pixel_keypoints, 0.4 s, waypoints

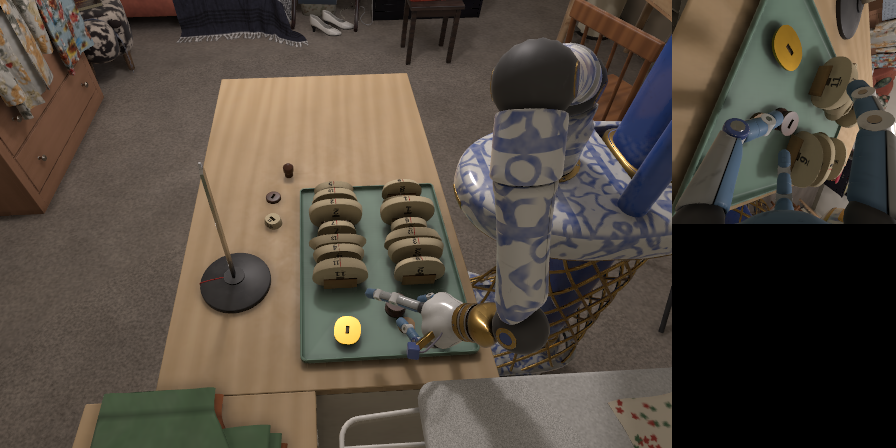R 125 173 832, -52 12 84, 1 -99 15, 84, tips 0 -10 147, 71 41 147, -50 29 147. Base. Camera 803, 0 -66 -75

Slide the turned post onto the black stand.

R595627566553662559552586557t500499499i500500500m500500500 B500500500
